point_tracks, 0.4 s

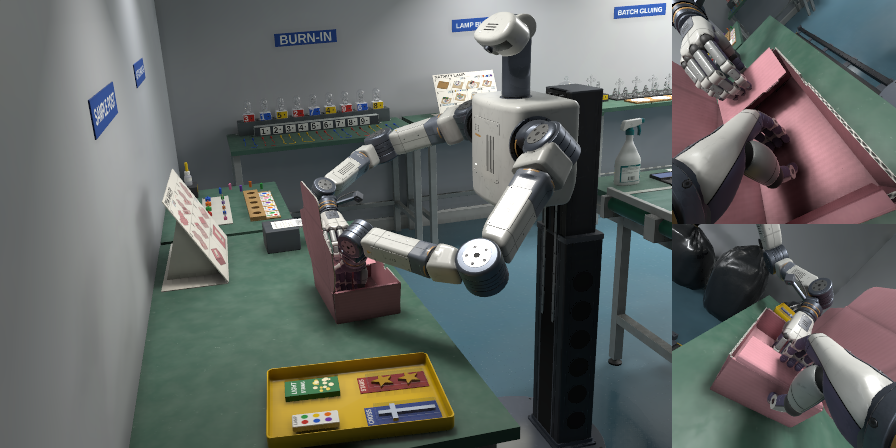R 23 91 1843, 15 99 -5, 18 -8 -98, 51, tips 15 14 124, 21 80 125, 4 79 125, -13 80 122, -28 82 109. L 57 193 1728, 8 96 27, 22 24 -95, 34, tips 15 -22 124, 21 -71 125, 3 -72 125, -12 -72 122, -27 -74 109. Base. Camera 1544, -7 -95 -31
0: (336.8, 213.2, 1.849)
1: (340.8, 256.4, 1.878)
2: (345.8, 255.6, 1.808)
3: (0.015, 0.014, 0.124)
4: (0.021, 0.080, 0.125)
5: (0.004, 0.079, 0.125)
6: (-0.013, 0.080, 0.122)
7: (-0.028, 0.082, 0.109)
10: (353.8, 253.7, 1.696)
11: (359.7, 301.3, 1.703)
12: (354.5, 294.0, 1.754)
13: (0.015, -0.022, 0.124)
14: (0.021, -0.071, 0.125)
15: (0.003, -0.072, 0.125)
16: (-0.012, -0.072, 0.122)
17: (-0.027, -0.074, 0.109)
base: (0.000, 0.000, 0.000)

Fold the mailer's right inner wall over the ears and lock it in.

0: (336.6, 214.6, 1.850)
1: (340.6, 257.7, 1.879)
2: (345.6, 257.1, 1.810)
3: (0.015, 0.013, 0.124)
4: (0.021, 0.079, 0.125)
6: (-0.013, 0.079, 0.122)
10: (353.8, 255.3, 1.698)
11: (360.1, 303.0, 1.702)
12: (354.7, 295.6, 1.755)
14: (0.021, -0.076, 0.127)
15: (0.004, -0.072, 0.125)
